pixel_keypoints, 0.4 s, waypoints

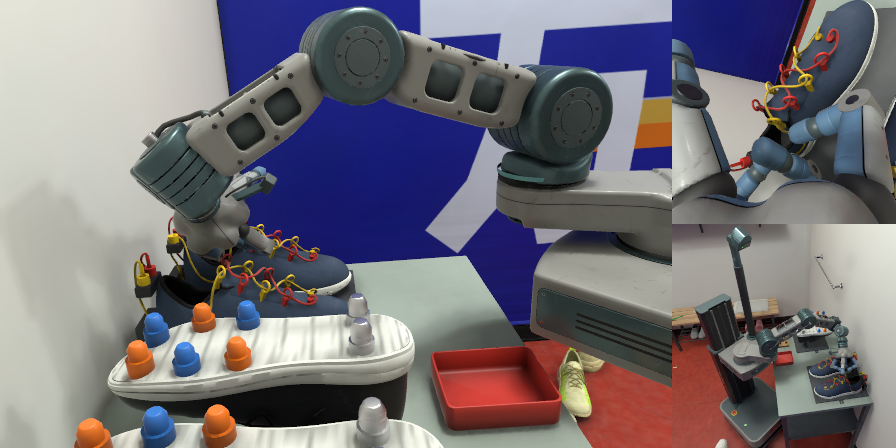R -172 30 858, 9 36 93, -35 88 -31, 83, tips 0 -126 136, 20 0 125, 0 -24 98, -21 0 124. Base. Camera 433, -7 -94 -34

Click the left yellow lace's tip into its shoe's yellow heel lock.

R376491518410489517385575515t500500499i500500500m500500500r500500500 B500500500
